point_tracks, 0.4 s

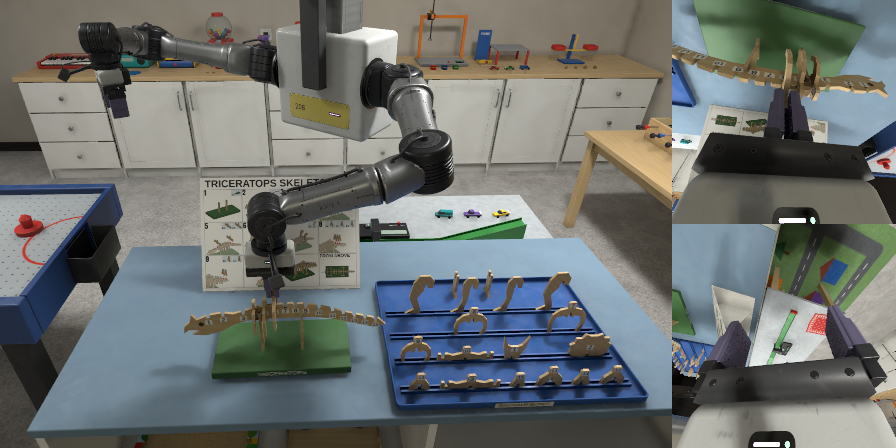R -581 -309 1221, 0 85 53, -53 -45 72, 94. L -131 133 957, 0 85 53, -100 3 -5, 5. Base. Camera 813, 0 -84 -53
0: (104.1, 59.6, 1.157)
1: (120.1, 112.4, 1.180)
2: (112.1, 100.8, 1.262)
10: (267.7, 238.9, 0.894)
11: (266.1, 287.0, 0.957)
12: (278.2, 286.5, 0.958)
base: (0.000, 0.000, 0.000)

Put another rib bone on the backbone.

0: (104.1, 59.5, 1.157)
1: (120.1, 112.4, 1.180)
2: (112.1, 100.7, 1.262)
10: (267.9, 241.8, 0.897)
11: (267.6, 289.4, 0.960)
12: (277.2, 289.1, 0.961)
